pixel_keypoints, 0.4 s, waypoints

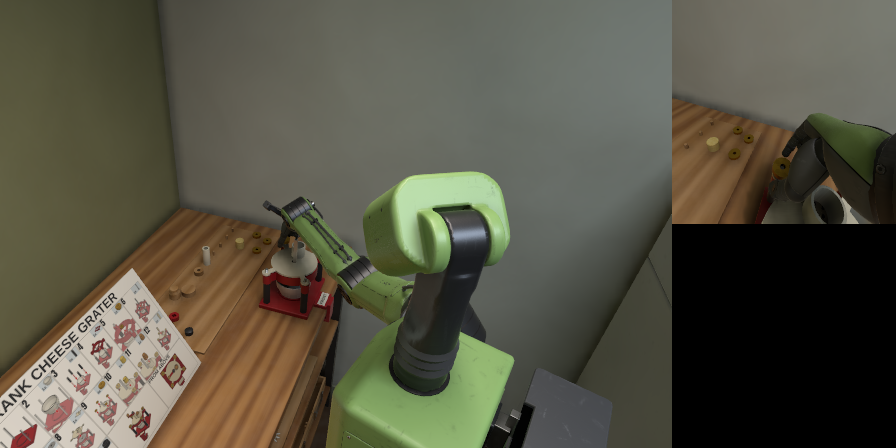R -151 44 1433, -40 68 61, 36 -50 79, 25, tips 16 19 124, 15 75 125, 7 44 71, -10 41 64. Base. Camera 1849, 9 -83 -56

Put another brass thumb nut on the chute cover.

R463474494444524492453509497t500499500i500501500m500500502r500500502 B500500500
